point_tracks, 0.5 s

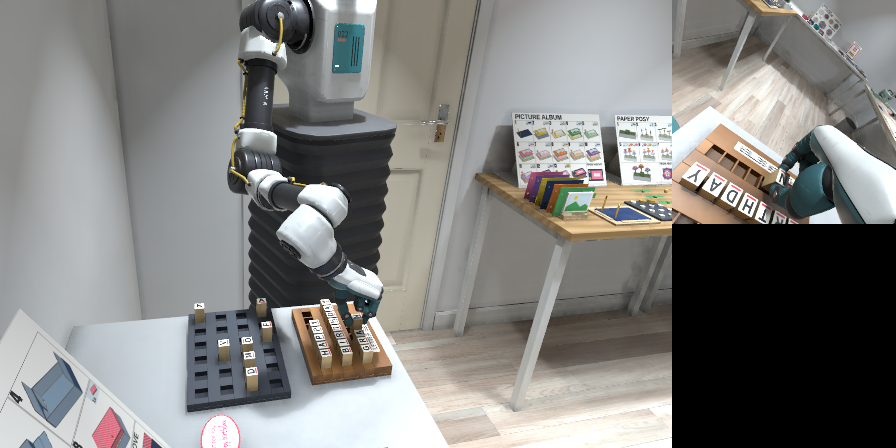R 39 178 902, -3 91 42, 97 -8 25, 5, tips 15 33 124, 16 61 125, 7 46 63, -10 43 56, -22 42 51. Base. Camera 578, 7 -91 -41
0: (359.2, 262.2, 0.851)
1: (349.4, 318.8, 0.899)
2: (362.3, 317.1, 0.905)
3: (0.015, 0.033, 0.124)
4: (0.016, 0.061, 0.125)
5: (0.007, 0.046, 0.063)
6: (-0.010, 0.043, 0.056)
7: (-0.022, 0.042, 0.051)
base: (0.000, 0.000, 0.000)

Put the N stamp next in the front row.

0: (358.5, 268.1, 0.856)
1: (350.2, 324.0, 0.904)
2: (360.3, 322.5, 0.909)
3: (0.017, 0.044, 0.121)
4: (0.017, 0.051, 0.122)
5: (0.007, 0.046, 0.062)
7: (-0.021, 0.042, 0.050)
